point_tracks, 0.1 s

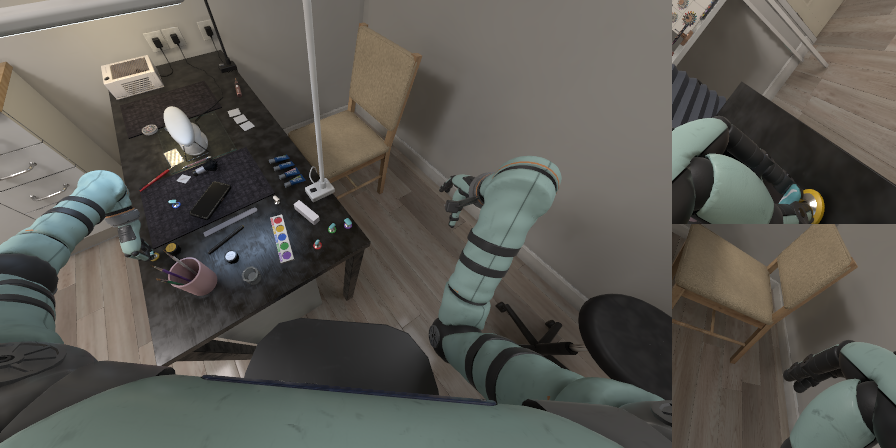R 263 -44 526, 1 51 86, 7 -86 51, 81, tips 13 -10 103, 18 89 104, 3 90 105. L -531 90 641, 1 52 86, -36 -80 49, 0, tips 13 -29 104, 14 -45 106, 5 -37 59. Base. Head 4 53. Camera 620, -1 -51 -86
0: (474.0, 167.0, 0.423)
1: (451.3, 222.6, 0.500)
2: (443.4, 187.7, 0.551)
3: (0.013, -0.010, 0.103)
4: (0.018, 0.089, 0.104)
5: (0.003, 0.090, 0.105)
10: (113.5, 234.5, 0.538)
11: (149.5, 251.4, 0.646)
12: (149.2, 257.5, 0.636)
13: (0.013, -0.029, 0.104)
14: (0.014, -0.045, 0.106)
15: (0.005, -0.037, 0.059)
base: (0.000, 0.000, 0.000)
head: (0.073, 0.922)

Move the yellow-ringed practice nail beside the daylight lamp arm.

0: (474.1, 167.0, 0.422)
1: (451.3, 222.6, 0.500)
2: (443.4, 187.7, 0.551)
10: (112.5, 227.1, 0.528)
11: (149.0, 245.7, 0.635)
12: (149.3, 251.5, 0.626)
13: (0.013, -0.033, 0.103)
14: (0.014, -0.041, 0.104)
